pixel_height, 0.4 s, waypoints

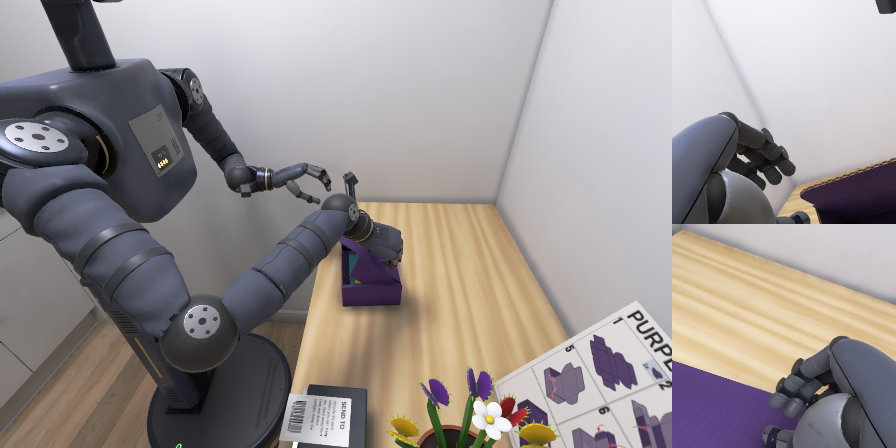R 86 506 603, -6 90 44, 100 9 -4, 14, tips 15 32 125, 21 60 125, 4 61 125, -13 61 122, -27 63 110. L -59 430 764, 75 66 -7, -65 73 -20, 32, tips 15 -23 125, 21 -70 125, 4 -70 125, -13 -71 122, -28 -72 110. Base. Camera 660, -2 57 82, 100 4 0

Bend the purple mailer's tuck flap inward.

R379250153500500500499t500501500i500501500m500500500l500500500 L323200241530514496499t500500500i500500500m500500500r500500500l500501500 B500500500
